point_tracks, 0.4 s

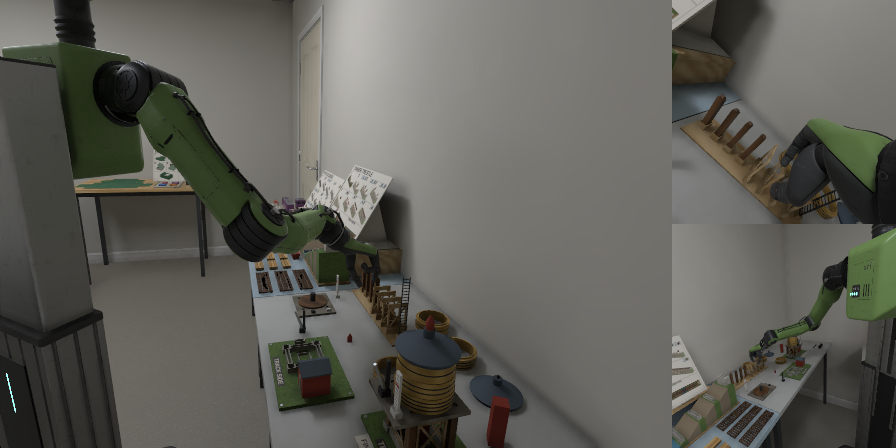R 83 154 1008, 19 96 19, 92 -24 31, 15, tips 15 26 125, 15 68 125, 6 43 74, -10 40 66. Base. Camera 524, 3 -97 -26
0: (357.7, 237.5, 0.985)
1: (359.7, 281.1, 1.002)
2: (371.1, 277.4, 1.013)
3: (0.015, 0.026, 0.125)
4: (0.015, 0.068, 0.125)
5: (0.006, 0.043, 0.074)
6: (-0.010, 0.040, 0.066)
base: (0.000, 0.000, 0.000)

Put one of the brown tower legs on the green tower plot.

0: (358.0, 237.9, 0.982)
1: (360.0, 281.6, 1.000)
2: (371.5, 277.8, 1.011)
3: (0.015, 0.025, 0.125)
5: (0.006, 0.044, 0.075)
base: (0.000, 0.000, 0.022)
